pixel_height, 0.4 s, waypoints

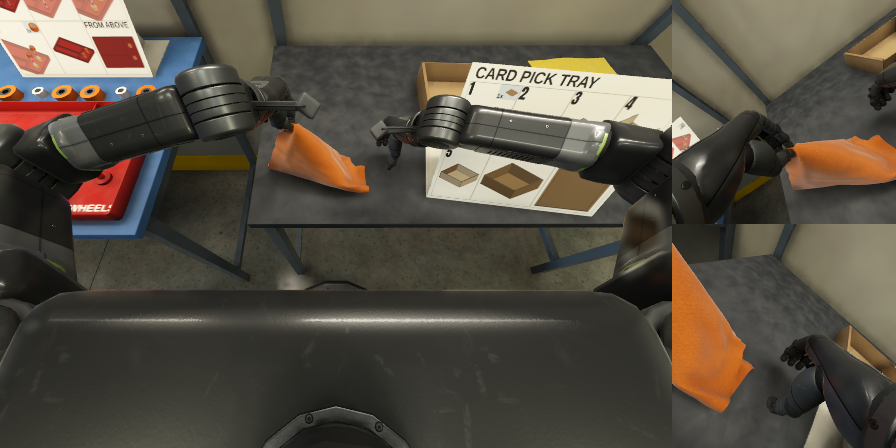R 126 500 406, -10 99 -2, -17 0 99, 60, tips 15 9 124, 21 84 126, 4 84 125, -13 84 122, -27 87 109. L -101 377 380, 8 98 20, -6 20 -98, 0, tips 17 -46 122, 23 -58 126, 5 -52 124, -13 -50 121, -27 -51 110. Base. Head 0 66. Camera 573, 0 92 39, 100 0 0

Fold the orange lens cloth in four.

R384152073500500499501t500500500i500500500r500500500l500500500 L284104242505502500500t504468480i497525488m500508496r500500500l500500500 B500500500 E501498
